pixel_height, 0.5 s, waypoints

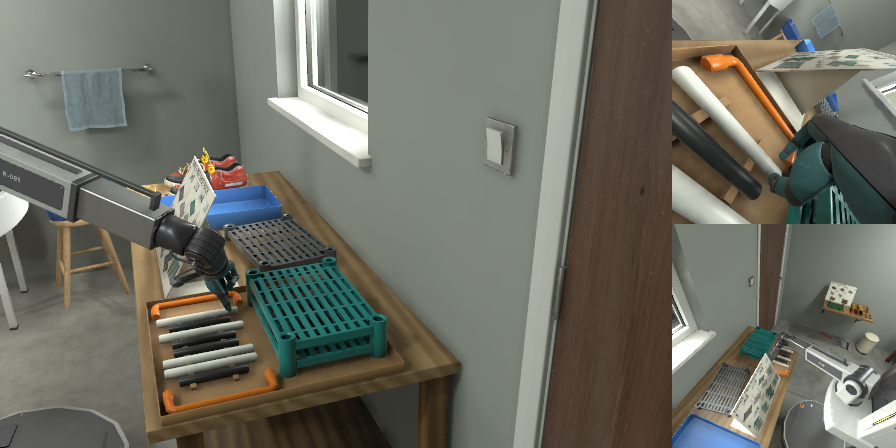R -276 697 1310, 29 95 11, -33 0 94, 7, tips 15 29 122, 15 66 123, 6 36 87, -8 32 78, -18 32 70. Base. Camera 738, -1 36 93, 100 2 0

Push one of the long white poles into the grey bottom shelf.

R225306028499500500501t500500500i500501500m500500500r500500500l500500500
